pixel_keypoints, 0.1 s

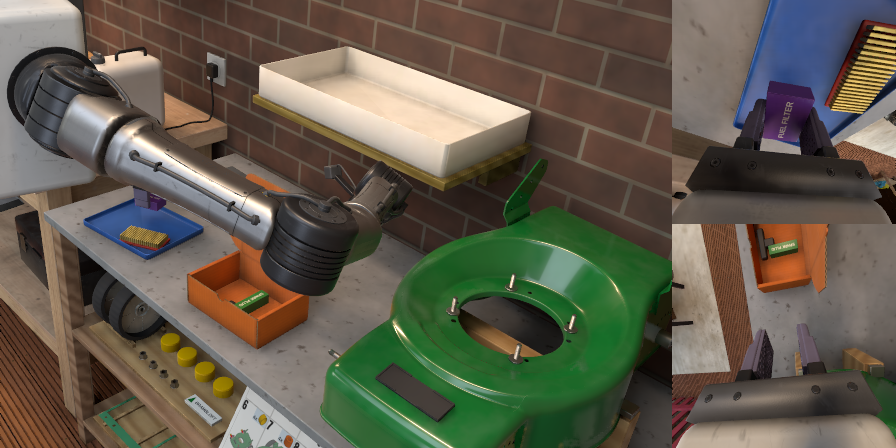R 0 41 1329, -44 56 70, 66 -32 68, 32. L -468 -66 1850, -8 86 50, -35 44 -82, 42. Base. Camera 960, 8 -87 -49

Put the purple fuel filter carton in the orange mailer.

R530476499489540499508525499 L318392473315467474324453473 B500500500
